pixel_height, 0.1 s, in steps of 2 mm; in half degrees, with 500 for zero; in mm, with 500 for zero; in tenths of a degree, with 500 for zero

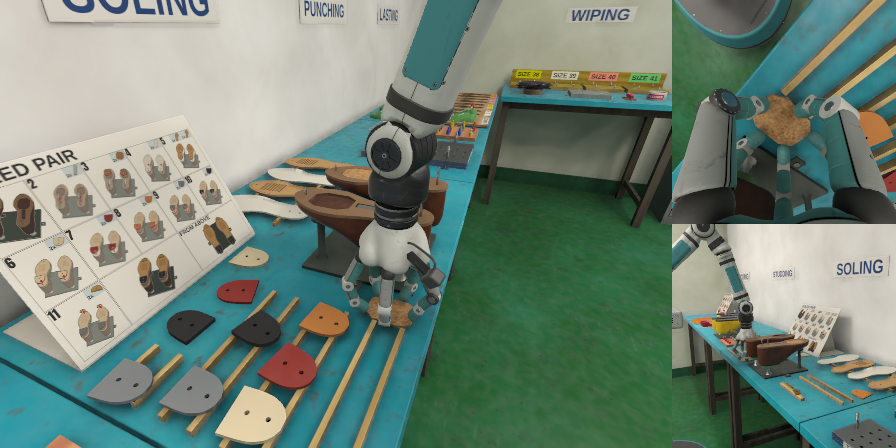R 80 383 444, 0 100 1, -83 0 55, 61, tips 0 -40 146, 31 -10 146, 24 32 146, -21 29 146, -32 -10 146. Base. Camera 1209, 0 48 88, 100 1 0

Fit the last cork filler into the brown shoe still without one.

R389301414500500500485t500500500i495502498m498498499r503497499l505501498 B500500500
